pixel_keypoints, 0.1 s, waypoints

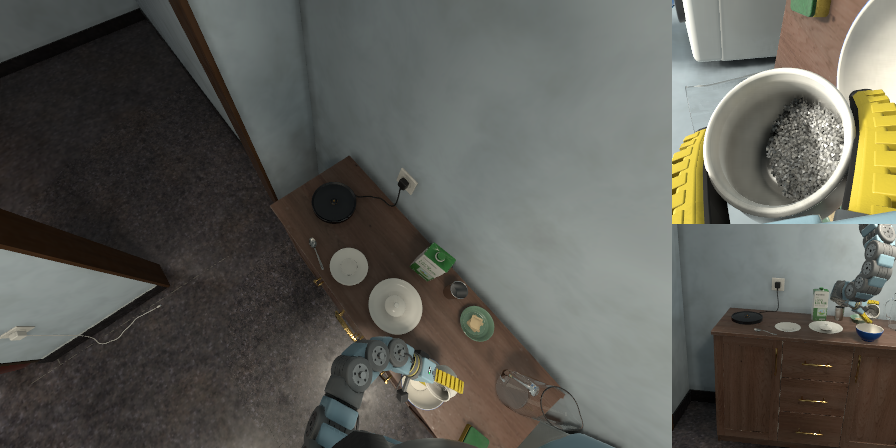R 323 474 775, 79 56 24, -49 35 80, 84. Base. Camera 1040, 0 -36 -93

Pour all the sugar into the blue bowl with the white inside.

R582716498622757496597737499 B499500500
